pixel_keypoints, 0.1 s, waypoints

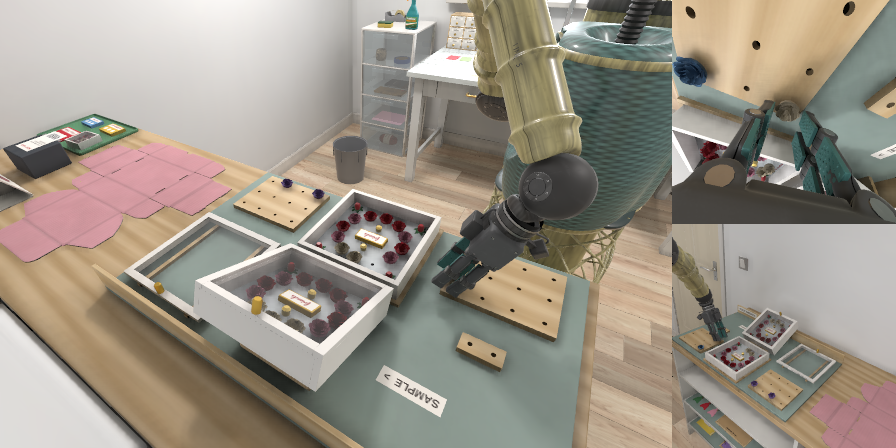R 207 89 618, -35 60 72, -41 59 -69, 36. Base. Camera 528, -4 -77 -64

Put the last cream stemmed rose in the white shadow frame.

R660516504617558503611590503 B500500500
